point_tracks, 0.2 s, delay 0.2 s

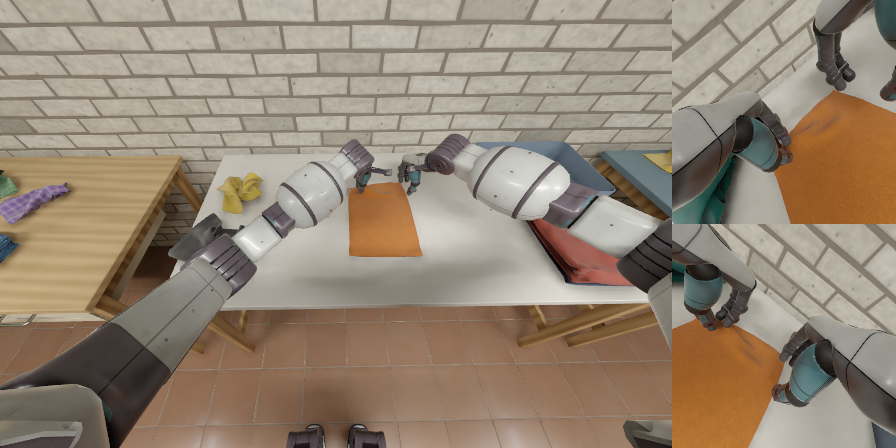R 263 -147 892, -1 59 81, -18 -80 57, 46, tips 21 25 153, 30 91 155, 5 91 155. L 99 -144 922, 1 58 81, -17 80 -57, 7, tips 22 -44 153, 30 -71 155, 6 -72 154. Base. Head 0 52. Camera 1484, 0 -62 -79
0: (414.8, 157.4, 0.794)
1: (408.8, 189.8, 0.873)
2: (402.7, 177.3, 0.910)
3: (0.021, 0.025, 0.153)
4: (0.030, 0.091, 0.155)
5: (0.005, 0.091, 0.155)
10: (363.4, 160.7, 0.825)
11: (360.4, 188.0, 0.915)
12: (361.2, 183.0, 0.930)
13: (0.022, -0.044, 0.153)
14: (0.030, -0.071, 0.155)
15: (0.006, -0.072, 0.154)
base: (0.000, 0.000, 0.000)
head: (-0.001, 0.907)

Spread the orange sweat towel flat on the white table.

0: (414.9, 157.3, 0.794)
1: (408.9, 189.8, 0.872)
2: (402.8, 177.2, 0.910)
3: (0.021, 0.024, 0.153)
4: (0.030, 0.090, 0.155)
10: (363.1, 158.5, 0.818)
11: (360.0, 186.9, 0.905)
12: (361.0, 180.6, 0.925)
13: (0.021, -0.040, 0.153)
14: (0.030, -0.075, 0.155)
15: (0.006, -0.076, 0.154)
head: (0.000, 0.907)
